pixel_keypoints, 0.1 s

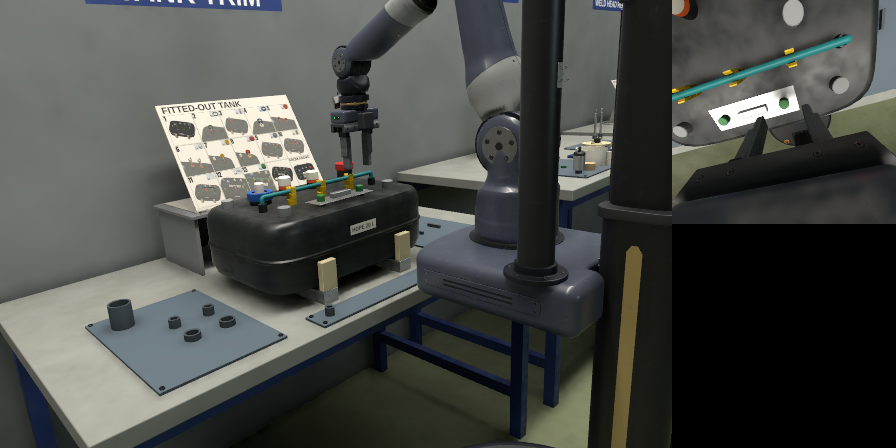R 50 -144 1217, 7 96 27, 74 -23 63, 52. Base. Camera 447, -7 -96 -26

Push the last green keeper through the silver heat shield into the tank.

R516299490505382485533375495 B500500500
